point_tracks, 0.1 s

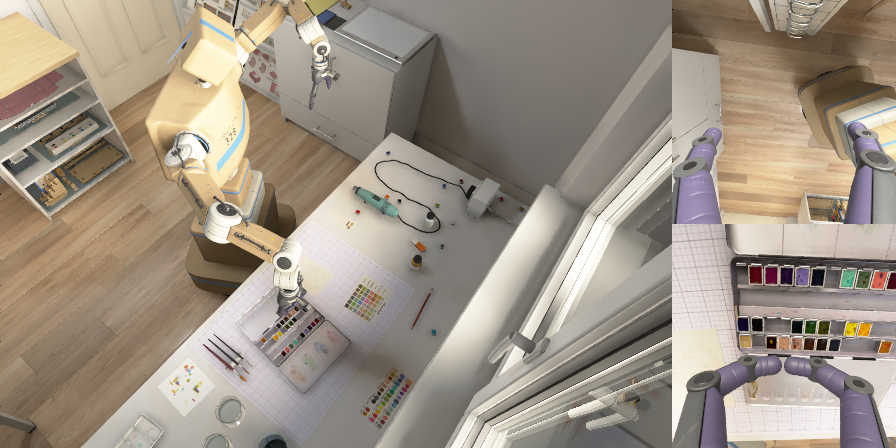R -143 274 1433, -2 55 84, -68 60 -41, 1, tips 0 -10 130, 0 8 130. L -64 -528 1796, -2 55 84, -47 73 -49, 126, tips 0 75 146, 0 -74 147. Base. Camera 1406, 2 -55 -84
0: (288.7, 291.4, 1.332)
1: (293.6, 304.3, 1.437)
2: (288.9, 308.8, 1.428)
3: (0.000, -0.010, 0.130)
4: (0.000, 0.008, 0.130)
10: (319.1, 70.1, 1.696)
11: (310.4, 105.2, 1.760)
12: (327.8, 84.4, 1.832)
13: (0.000, 0.075, 0.146)
14: (0.000, -0.074, 0.147)
base: (0.000, 0.000, 0.000)

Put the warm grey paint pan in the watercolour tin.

0: (288.5, 288.4, 1.314)
1: (294.8, 300.5, 1.421)
2: (287.4, 307.5, 1.407)
3: (0.000, -0.016, 0.131)
4: (0.000, 0.016, 0.131)
10: (319.2, 70.1, 1.696)
11: (310.5, 105.2, 1.760)
12: (327.9, 84.4, 1.832)
